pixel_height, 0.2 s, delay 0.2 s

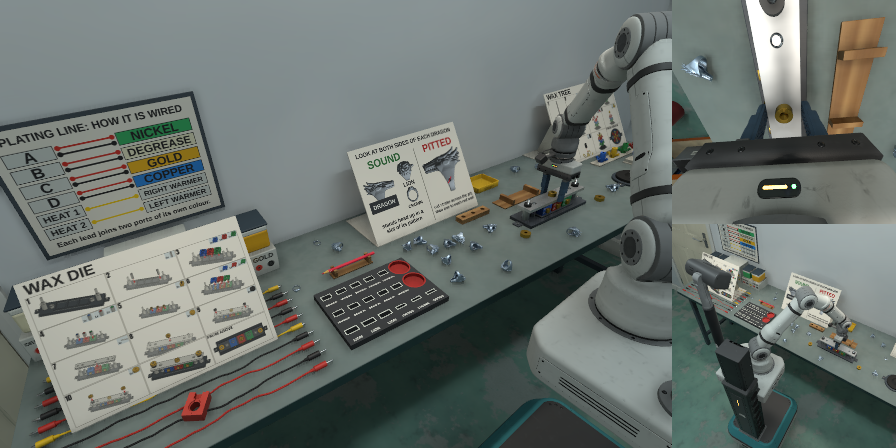R 646 608 1064, 0 100 0, -47 0 88, 48. Base. Camera 670, -5 53 85, 100 9 0

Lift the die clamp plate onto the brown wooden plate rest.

R554184097500500500482 B500500500
